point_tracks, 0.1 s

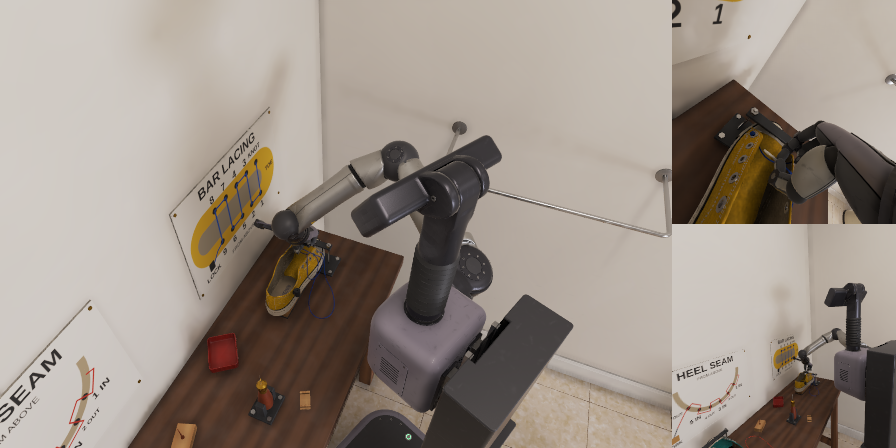R -92 69 1288, -12 70 70, 55 -54 64, 0, tips 15 33 91, 16 43 92, 5 38 53, -9 36 47. Base. Camera 1098, 0 -69 -73
0: (304.4, 216.8, 1.204)
1: (298.7, 250.4, 1.282)
2: (303.1, 246.2, 1.294)
3: (0.015, 0.033, 0.091)
4: (0.016, 0.043, 0.092)
5: (0.005, 0.038, 0.053)
6: (-0.009, 0.036, 0.047)
base: (0.000, 0.000, 0.000)

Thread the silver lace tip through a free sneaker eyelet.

0: (303.2, 215.0, 1.201)
1: (298.7, 249.3, 1.278)
2: (303.2, 245.1, 1.291)
3: (0.017, 0.046, 0.081)
4: (0.019, 0.030, 0.082)
